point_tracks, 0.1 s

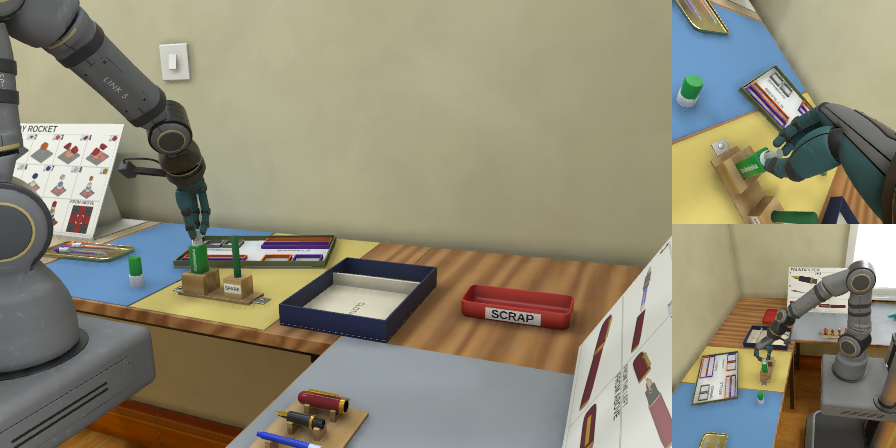R -245 11 1041, 4 97 25, 11 -26 96, 14, tips 13 26 105, 18 54 105, 3 53 105. Base. Camera 1117, -4 -97 -25
0: (187.6, 160.6, 1.010)
1: (191.0, 231.7, 1.024)
2: (197.6, 226.5, 1.057)
3: (0.013, 0.026, 0.105)
4: (0.018, 0.054, 0.105)
5: (0.003, 0.053, 0.105)
base: (0.000, 0.000, 0.000)

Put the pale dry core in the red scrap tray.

0: (187.2, 162.1, 1.011)
1: (191.7, 232.4, 1.030)
2: (196.5, 228.5, 1.054)
3: (0.013, 0.032, 0.105)
4: (0.018, 0.049, 0.105)
5: (0.003, 0.048, 0.105)
